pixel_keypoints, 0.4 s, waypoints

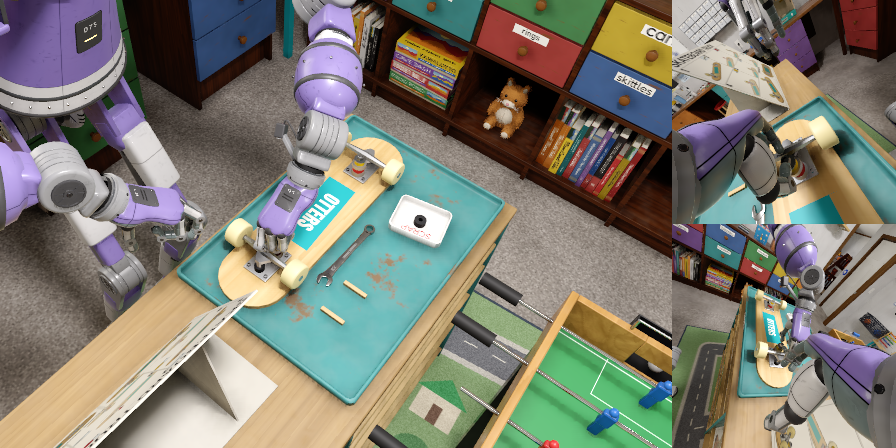R -273 20 950, -9 60 79, 91 -27 31, 74, tips 14 2 124, 24 91 126, 7 92 125, -10 40 66. L -108 31 1098, -8 59 80, 54 -65 54, 7, tips 18 -31 106, 18 -63 107, 7 -43 73, -10 -40 66. Base. Camera 967, 9 -60 -79

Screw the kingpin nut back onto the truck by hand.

R315443501295531500358505501t500500500i500500500r500500500 L440459503438515501441529503t501500501i500500500m500499501r500500500 B500500500
